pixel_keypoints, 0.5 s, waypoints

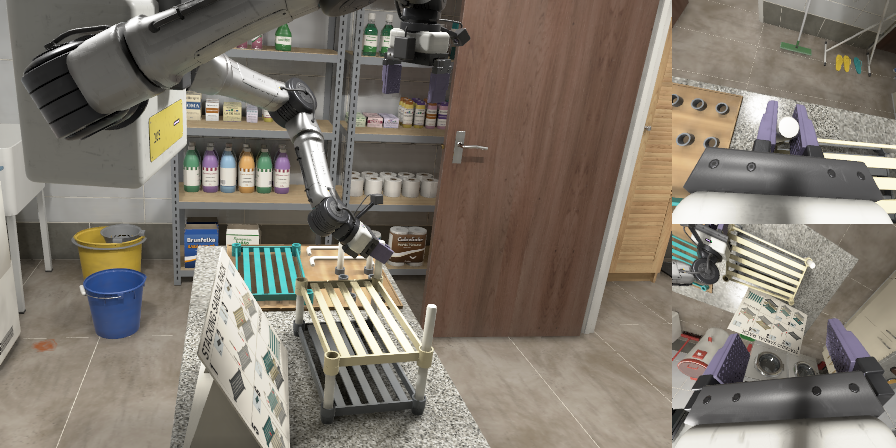R 139 -239 1069, -6 93 36, 69 30 -66, 94. L 116 71 1452, 78 51 36, 20 35 -92, 18. Base. Camera 1567, 7 -94 -34

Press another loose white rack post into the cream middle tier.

R583196500 L508505500549549495543535505 B500500500
